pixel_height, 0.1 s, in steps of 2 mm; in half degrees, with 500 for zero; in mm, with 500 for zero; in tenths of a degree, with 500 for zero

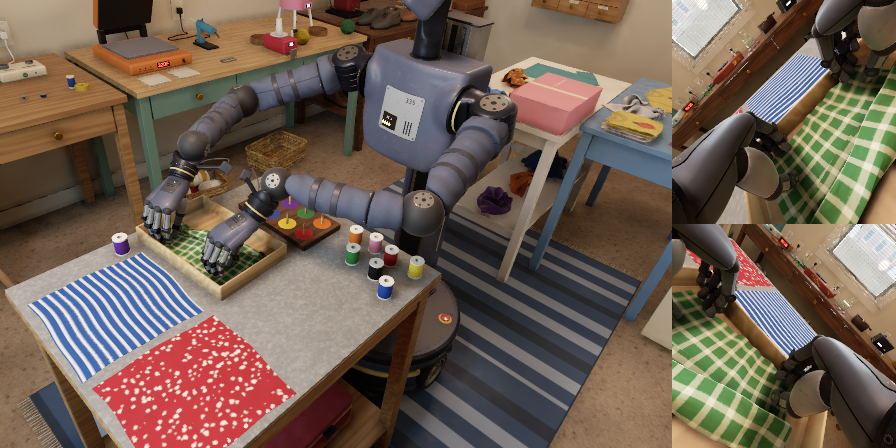R -338 713 888, -8 97 -21, -33 -22 -92, 11, tips 15 34 124, 21 60 125, 4 59 125, -13 61 121, -28 63 110. L -204 720 806, -14 98 -11, 78 17 60, 26, tips 15 -26 124, 21 -67 125, 4 -68 125, -13 -68 122, -28 -70 109. Base. Camera 1525, 4 59 81, 100 -7 0

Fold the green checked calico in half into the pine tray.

R172237401503502498508t500496500i500504500m500506501r501505500l500503500 L221264402500500500505t500503500i500497500m500498500r500497500l500498500
